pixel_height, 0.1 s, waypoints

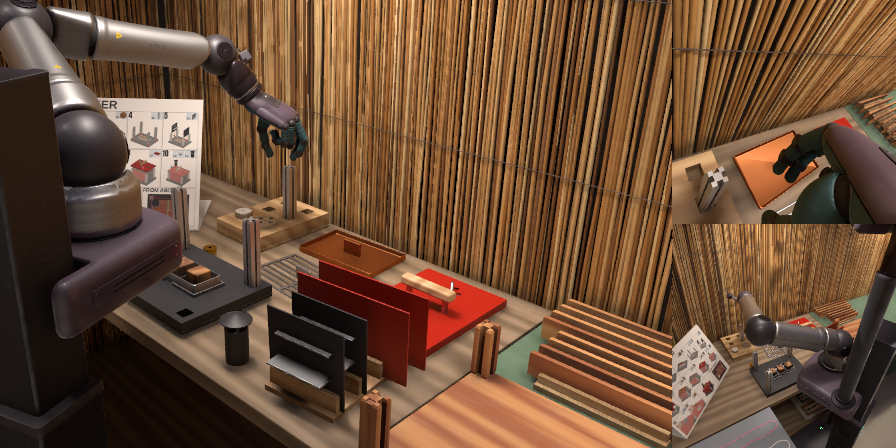R -102 446 1443, 3 99 16, 99 -1 -13, 35, tips 15 22 124, 24 71 125, 6 71 125, -10 41 66, -21 39 59. Base. Camera 654, 1 39 92, 100 -2 0

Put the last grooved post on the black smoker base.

R284150205505526499499t500500500i500500500r500500500l500499500 B500500500
